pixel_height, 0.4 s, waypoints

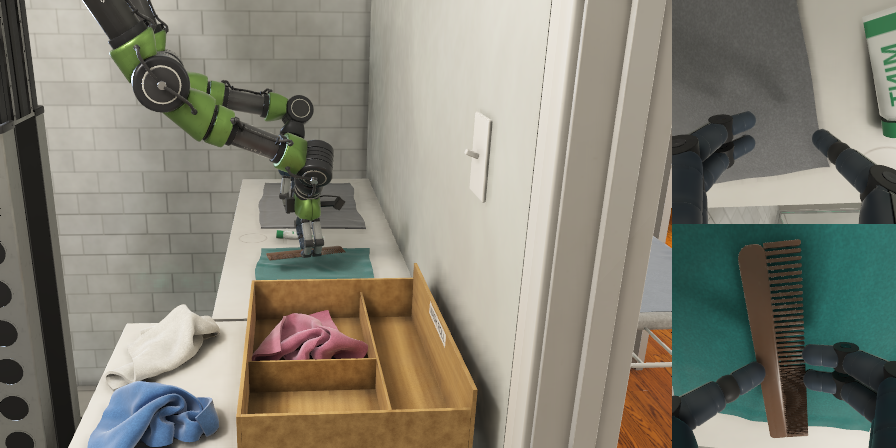R -59 562 1441, 0 100 0, 31 0 -95, 29, tips 0 -23 129, 12 23 131, -12 22 131. L -108 535 1744, 4 99 16, -29 17 -94, 50, tips 0 34 145, 12 -33 146, -12 -33 146. Base. Camera 602, 0 32 95, 100 -1 0

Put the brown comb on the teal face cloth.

R314255029500522500485t500504499i500497500m500497500 L293212057486472502500t500500500i500500501m500500501 B500500500
